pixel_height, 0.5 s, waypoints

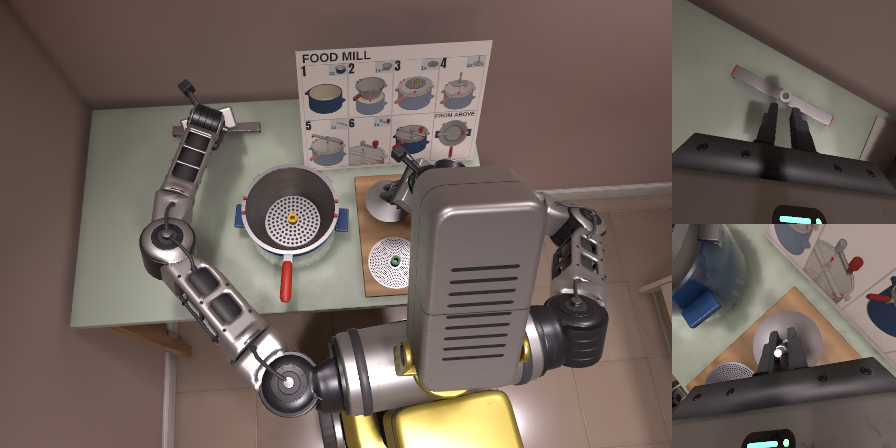R 133 1073 471, -46 86 23, 44 0 90, 11. L -277 1055 634, -17 85 49, 94 -1 33, 18. Base. Camera 1149, 1 94 34, 100 -1 0

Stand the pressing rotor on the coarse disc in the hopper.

R385183127500498500489 L211124094 B500500500
